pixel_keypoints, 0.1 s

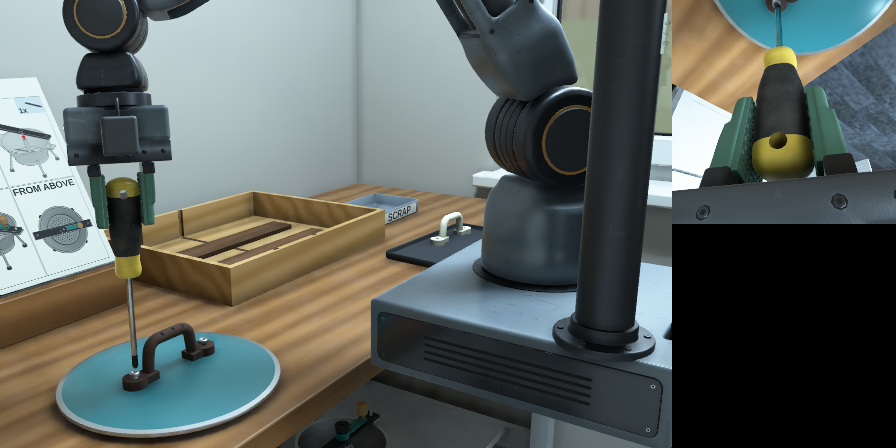R -210 -10 688, 6 99 10, 94 -9 34, 32. Base. Camera 368, -1 -97 -25

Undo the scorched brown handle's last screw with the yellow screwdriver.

R286301501267483514308485483 B500500500
